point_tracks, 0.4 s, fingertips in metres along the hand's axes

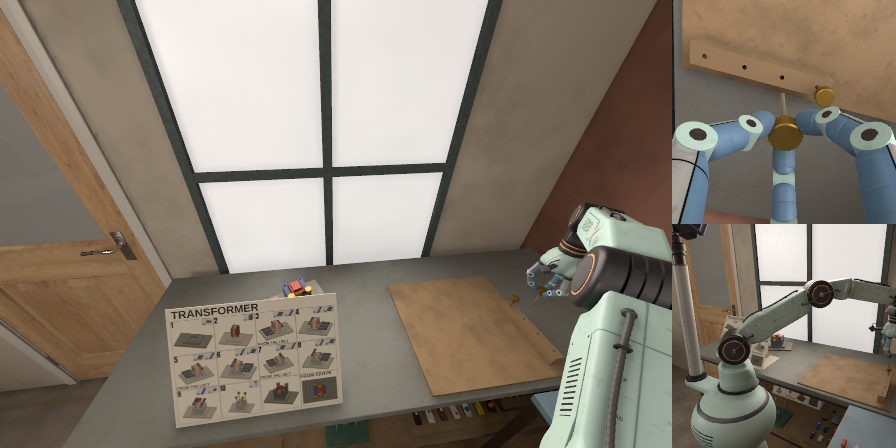R 642 202 692, -1 85 53, 12 -53 84, 19, tips 0 -16 146, 16 9 146, -15 8 146. Base. Camera 734, 0 -84 -53
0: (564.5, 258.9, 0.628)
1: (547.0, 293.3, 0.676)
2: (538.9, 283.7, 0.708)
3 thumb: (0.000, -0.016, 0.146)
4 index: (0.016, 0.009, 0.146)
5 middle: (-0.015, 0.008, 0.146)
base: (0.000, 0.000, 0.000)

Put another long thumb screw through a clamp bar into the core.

0: (564.4, 258.8, 0.628)
1: (545.4, 291.4, 0.682)
2: (540.3, 285.4, 0.702)
3 thumb: (0.000, 0.001, 0.137)
4 index: (-0.005, -0.002, 0.133)
5 middle: (0.005, -0.003, 0.133)
base: (0.000, 0.024, 0.000)
